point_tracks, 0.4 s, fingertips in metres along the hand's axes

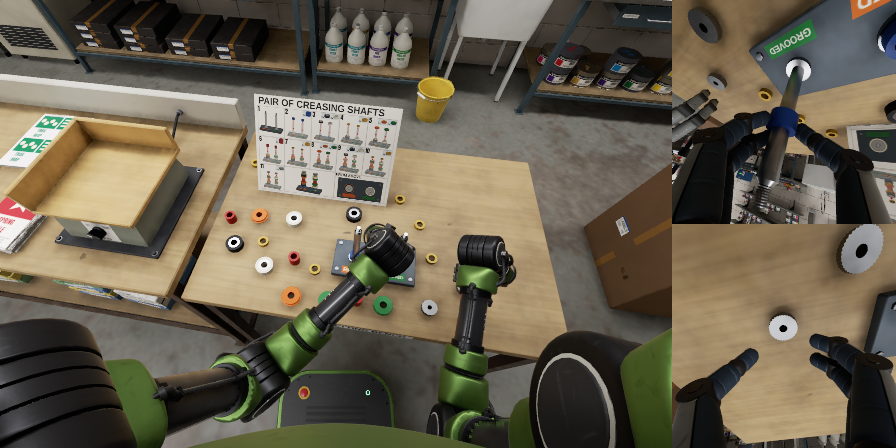R 377 153 817, 4 35 94, -97 -23 12, 56, tips 0 -37 145, 12 36 146, -12 36 146. L 171 59 808, 52 17 84, -69 -50 53, 22, tips 0 19 145, 12 -23 146, -12 -17 146. Base. Head 0 58. Camera 857, 0 -52 -85
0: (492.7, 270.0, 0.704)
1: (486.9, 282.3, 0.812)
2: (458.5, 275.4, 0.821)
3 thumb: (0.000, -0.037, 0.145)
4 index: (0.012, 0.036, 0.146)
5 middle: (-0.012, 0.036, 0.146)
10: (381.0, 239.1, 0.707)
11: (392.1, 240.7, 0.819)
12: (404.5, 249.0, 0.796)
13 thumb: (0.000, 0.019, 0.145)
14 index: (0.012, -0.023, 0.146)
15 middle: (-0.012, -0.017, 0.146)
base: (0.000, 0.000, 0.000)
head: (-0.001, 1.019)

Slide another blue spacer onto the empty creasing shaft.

0: (492.6, 269.9, 0.705)
1: (487.0, 282.2, 0.812)
2: (458.4, 275.3, 0.822)
5 middle: (-0.012, 0.037, 0.146)
10: (376.8, 253.8, 0.776)
11: (389.6, 254.9, 0.883)
12: (396.9, 260.0, 0.869)
13 thumb: (0.000, 0.005, 0.139)
14 index: (0.012, -0.006, 0.140)
15 middle: (-0.012, -0.009, 0.143)
